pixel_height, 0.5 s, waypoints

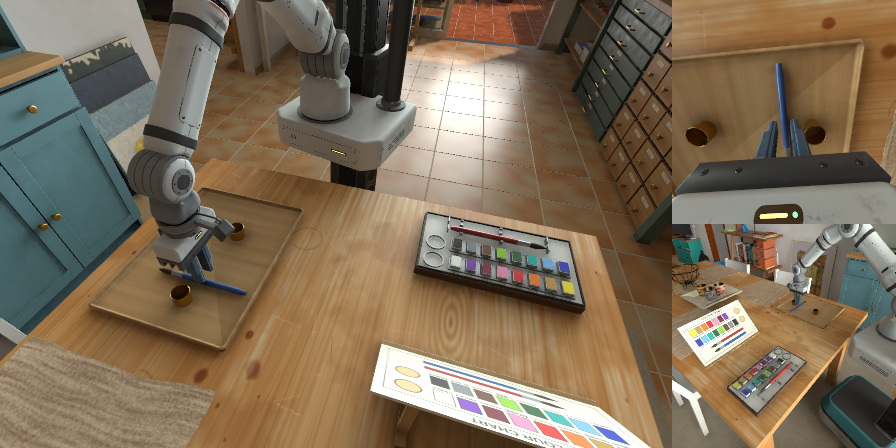R -251 525 408, 0 100 0, -30 0 -95, 18. Camera 574, 1 70 72, 100 -1 0

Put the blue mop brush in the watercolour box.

R206279019500499500500
